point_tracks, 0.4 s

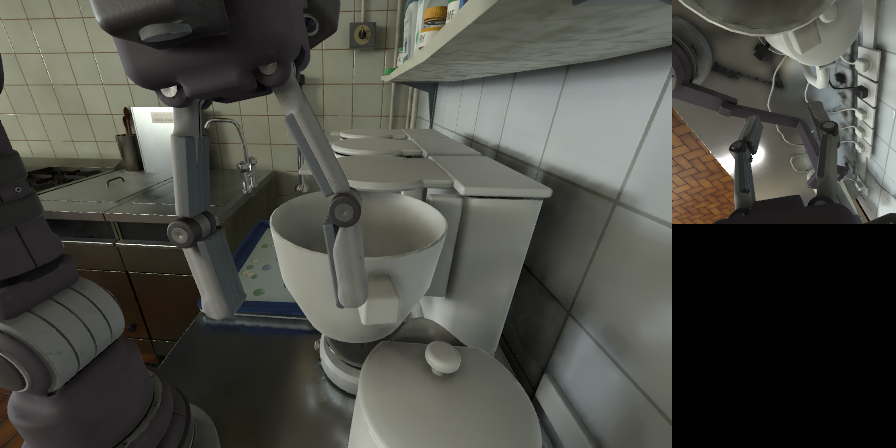R -23 21 121, 17 94 30, 98 -13 -16, 44. Camera 421, 0 -91 -41
0: (186.7, -84.7, 0.086)
1: (210.4, 280.6, 0.126)
2: (355.6, 264.9, 0.116)

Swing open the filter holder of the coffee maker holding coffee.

0: (104.2, -137.3, 0.079)
1: (159.5, 270.0, 0.117)
2: (310.9, 249.6, 0.106)
